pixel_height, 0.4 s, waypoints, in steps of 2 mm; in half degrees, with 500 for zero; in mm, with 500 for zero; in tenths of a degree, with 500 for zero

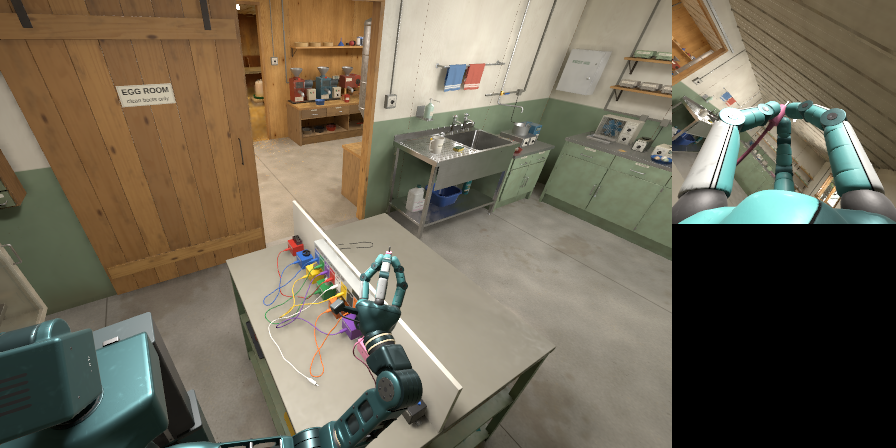R 125 439 510, 21 -60 77, 76 -40 -52, 10, tips 0 -14 153, 10 5 151, -13 7 153. Base. Camera 1943, 2 56 83, 100 -3 0

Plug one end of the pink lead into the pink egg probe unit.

R362282731500489501490t500503498i500500500m503496497 B500500501
